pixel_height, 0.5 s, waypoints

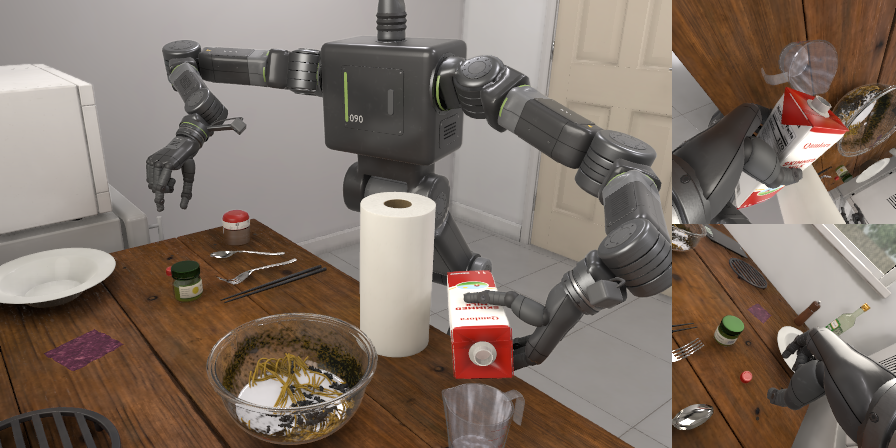R -335 391 1120, -12 97 -22, -43 -25 -87, 34, tips 15 13 125, 15 81 125, 6 43 74, -10 40 66, -21 39 59. L 182 418 683, -86 15 49, -5 -98 21, 61, tips 16 -8 124, 21 -85 126, 4 -84 125, -13 -83 122, -28 -82 109. Camera 527, 0 36 93, 100 1 0

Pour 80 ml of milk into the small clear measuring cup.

R171203134500500500499t500500500i500500500m500500500r500500500l500500500 L474326109500500500485t503463493i500520498m500511498r501505500l500503500
